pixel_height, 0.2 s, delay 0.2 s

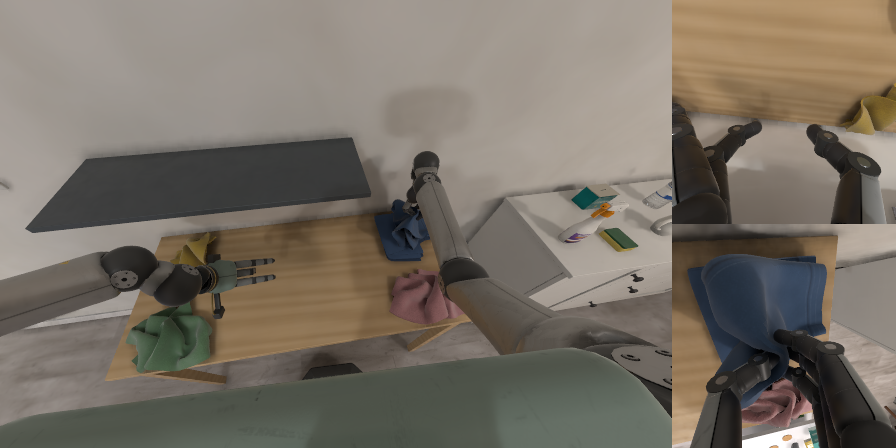R 310 653 562, 17 99 2, 98 -17 14, 4, tips 0 -13 142, 23 -2 144, 0 8 149, -23 -3 145. L -283 599 289, 5 85 52, -99 9 -6, 50, tips 0 35 145, 23 -102 130, 0 -33 147, -23 -102 129. Base. Head -6 52. Camera 803, 0 79 61, 100 0 0

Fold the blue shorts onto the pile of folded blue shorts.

R408216128501500487496t500520490i500493496m500480490r500491495 L237271203500500500501t500500500i500499500m500500500r500500500 B500500500 E500499
